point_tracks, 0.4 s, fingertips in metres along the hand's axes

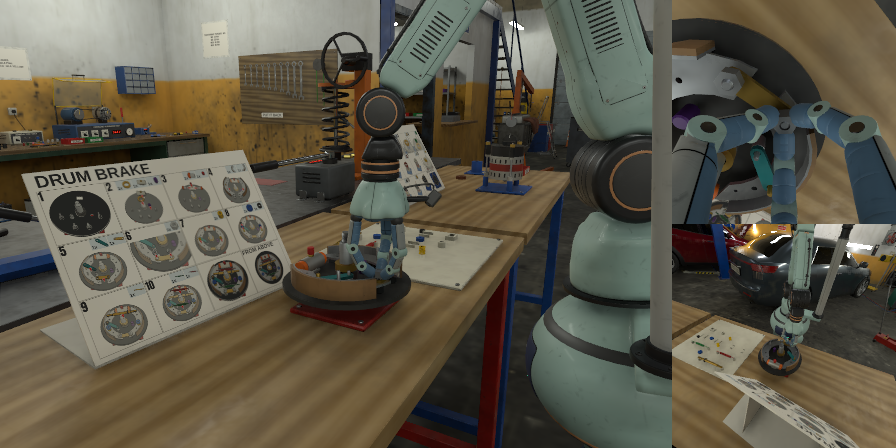R 71 74 782, 1 97 25, -36 24 -90, 11, tips 0 -13 146, 12 6 147, -11 7 146. Base. Camera 355, -1 -97 -25
0: (378.9, 196.3, 0.752)
1: (380.6, 264.7, 0.796)
2: (375.4, 270.8, 0.768)
3 thumb: (0.000, -0.013, 0.146)
4 index: (0.012, 0.006, 0.147)
5 middle: (-0.011, 0.007, 0.146)
base: (0.000, 0.000, 0.000)

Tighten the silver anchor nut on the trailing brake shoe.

0: (378.6, 195.9, 0.750)
1: (385.9, 266.4, 0.784)
2: (369.4, 268.2, 0.777)
3 thumb: (0.000, 0.007, 0.135)
4 index: (-0.015, -0.007, 0.128)
5 middle: (0.012, -0.007, 0.129)
